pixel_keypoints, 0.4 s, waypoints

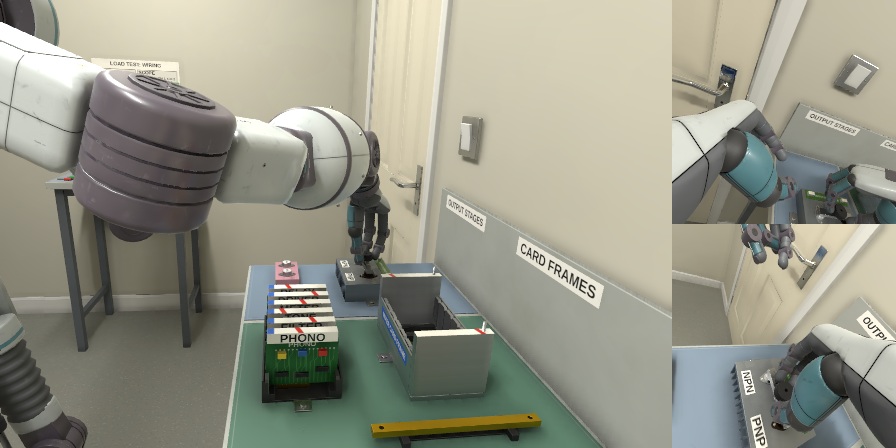R 64 62 944, -6 96 27, 55 -20 81, 30, tips 21 33 153, 34 83 154, 9 83 155. L 33 -95 1098, 29 78 -56, -92 7 -39, 15, tips 21 -33 153, 23 -83 155, 8 -54 93. Base. Camera 407, 4 -96 -28

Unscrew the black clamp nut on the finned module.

R532461501519541515537540488t500500500i500500500m500500500 L498393500505442499519441502t500500500i500500500m500500500 B500500500
